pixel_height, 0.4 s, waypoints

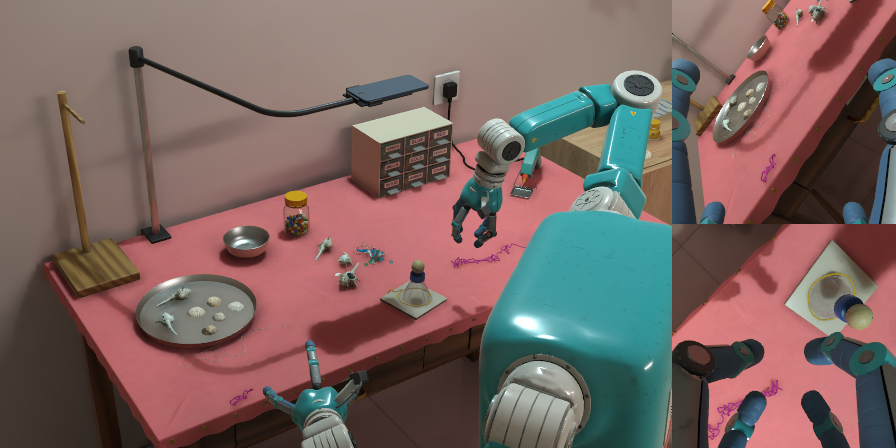R 267 946 1579, -20 98 4, -59 -15 79, 39, tips 0 -26 123, 27 0 123, 0 26 124, -26 0 123. L -38 987 1162, -15 24 96, 99 -1 16, 126, tips 0 72 123, 72 0 123, 0 -72 123, -73 0 123. Camera 1106, 0 50 86, 100 0 0

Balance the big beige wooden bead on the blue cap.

done
